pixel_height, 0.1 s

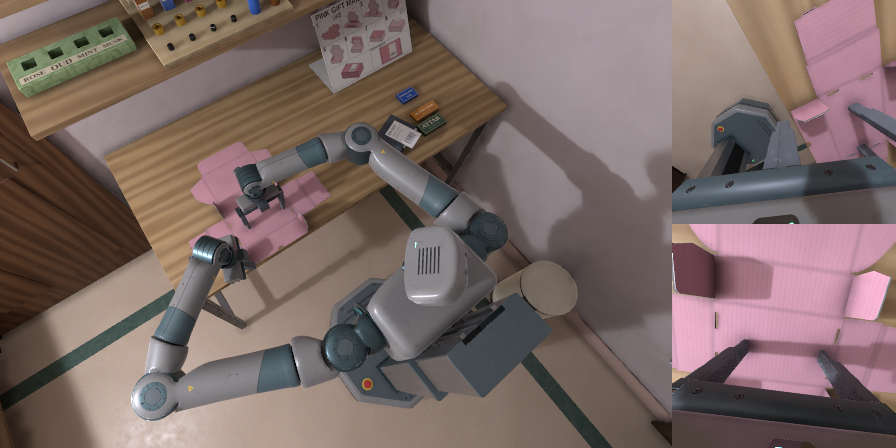R -237 1190 523, 0 100 0, 83 0 55, 128. L -260 1141 322, 18 98 13, -28 -7 96, 0. Base. Camera 1205, 1 92 38, 100 -1 0

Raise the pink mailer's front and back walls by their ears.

R265216002500500500501 L250266051497491500500 B500500500
